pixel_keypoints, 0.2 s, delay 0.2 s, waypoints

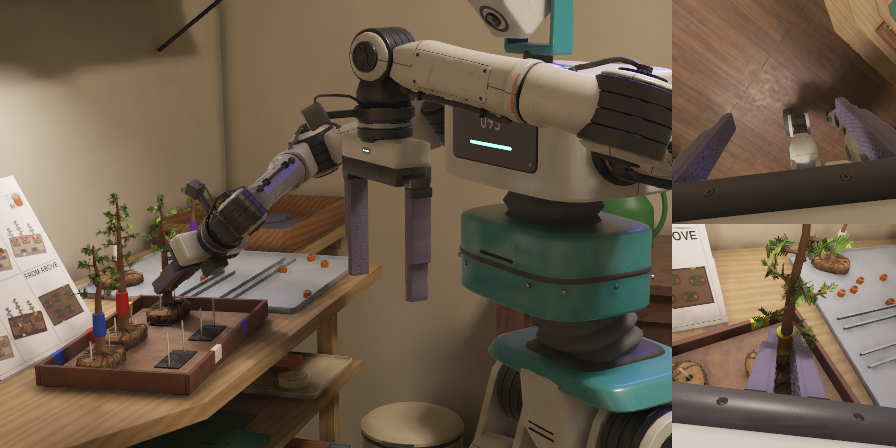R -293 104 1929, -57 47 67, 69 -16 70, 14. L 59 62 1317, 2 98 20, -45 -17 88, 128. Base. Camera 559, -2 -98 -20

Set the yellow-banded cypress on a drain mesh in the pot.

R364541500320592498340584502 B499500500
